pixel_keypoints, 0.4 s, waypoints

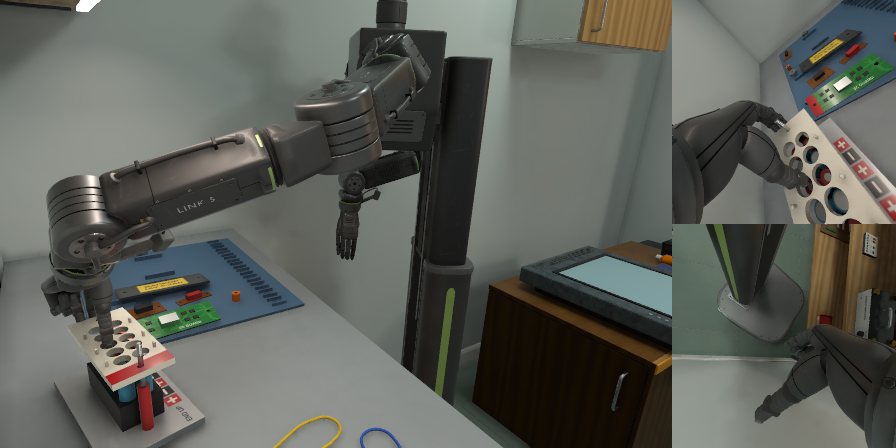R 47 58 1385, -1 57 82, -8 82 -57, 81, tips 13 -10 103, 18 89 104, 3 90 105, -11 90 102, -24 88 86. L -314 135 596, 0 94 33, 70 24 -67, 67, tips 12 0 105, 21 -80 106, 5 -80 106, -9 -36 47, -18 -35 43. Base. Camera 1285, 3 -95 -31

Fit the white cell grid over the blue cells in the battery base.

R516493500515507500513548500t500500500 L247533505272676514253643496t501484501i499509501m500508500r500500500l500500500 B500500500
